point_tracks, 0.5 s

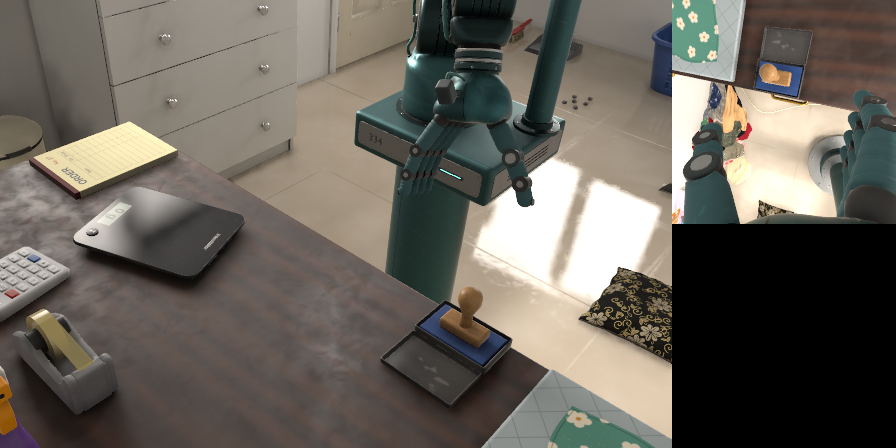R 172 -48 884, -5 99 16, -85 -13 50, 126, tips 0 -76 145, 35 74 147, 12 74 147, -12 74 147, -35 74 147. Camera 656, 4 -81 -59
0: (474.7, 92.8, 0.865)
1: (522.5, 192.3, 0.848)
2: (415.6, 181.0, 0.921)
3: (0.000, -0.076, 0.145)
4: (0.035, 0.074, 0.147)
5: (0.012, 0.074, 0.147)
6: (-0.012, 0.074, 0.147)
7: (-0.035, 0.074, 0.147)

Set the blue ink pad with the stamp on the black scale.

0: (468.7, 135.6, 0.860)
1: (511.8, 237.6, 0.827)
2: (412.0, 221.9, 0.920)
